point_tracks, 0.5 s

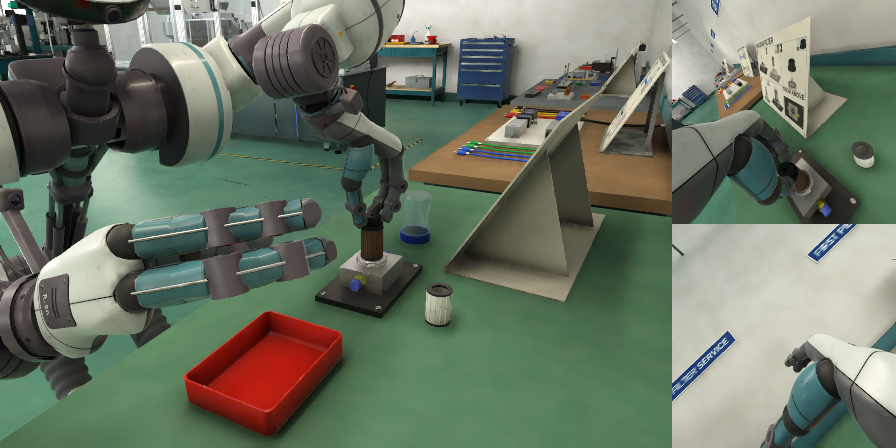R -47 9 365, 92 -21 33, 33 -7 -94, 119, tips 21 -13 152, 30 130 154, 6 130 155. L 54 -18 769, 1 93 37, -74 26 -62, 20, tips 20 -36 153, 33 -79 154, 8 -76 152. Camera 393, -2 -93 -37
0: (90.8, 275.6, 0.325)
1: (253.5, 238.6, 0.431)
2: (294.9, 229.8, 0.300)
3: (0.021, -0.013, 0.152)
4: (0.030, 0.130, 0.154)
5: (0.006, 0.130, 0.155)
10: (371.7, 132.3, 0.725)
11: (361.1, 214.2, 0.756)
12: (379.7, 207.8, 0.781)
13: (0.020, -0.036, 0.153)
14: (0.033, -0.079, 0.154)
15: (0.008, -0.076, 0.152)

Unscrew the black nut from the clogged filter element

0: (91.2, 274.9, 0.326)
1: (253.6, 238.1, 0.431)
2: (295.1, 229.1, 0.300)
10: (372.8, 132.9, 0.726)
11: (353.8, 210.0, 0.777)
12: (388.9, 213.0, 0.763)
13: (0.021, -0.029, 0.153)
14: (0.033, -0.085, 0.154)
15: (0.009, -0.085, 0.155)
